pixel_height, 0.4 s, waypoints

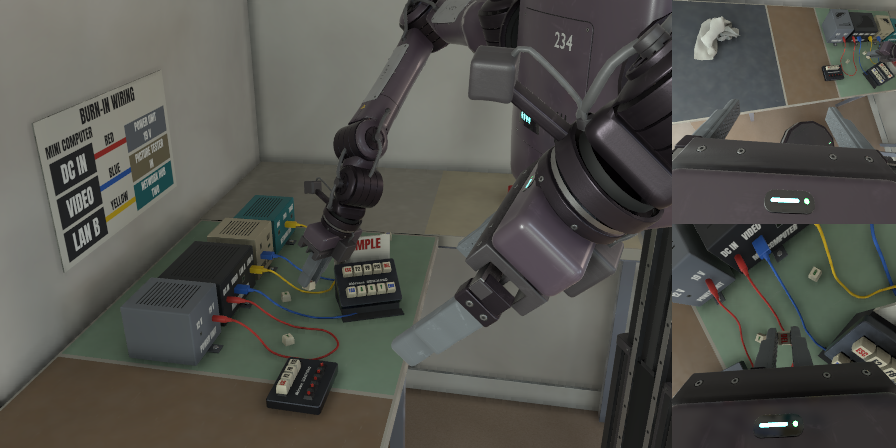R -67 587 1108, -45 89 12, 60 20 77, 16. L 71 237 421, -53 73 43, 49 -16 86, 110. Base. Camera 687, -1 40 92, 100 3 0

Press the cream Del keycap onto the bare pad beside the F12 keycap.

R305290100520432492484 L448290450 B500500500
